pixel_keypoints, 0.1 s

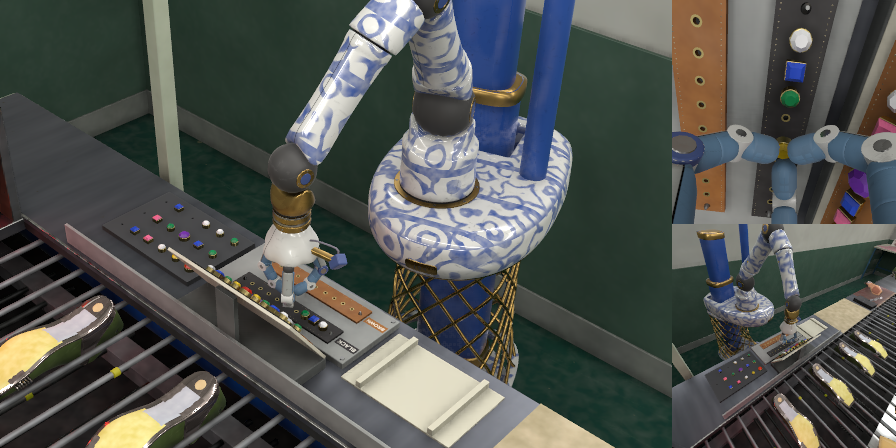R -75 118 1631, -4 80 60, -90 23 -37, 8, tips 0 -13 133, 10 6 132, -10 6 133. Base. Camera 1068, 2 -82 -57

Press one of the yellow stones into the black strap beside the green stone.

R460526497465610496453614498t500507495i492494493m508494494
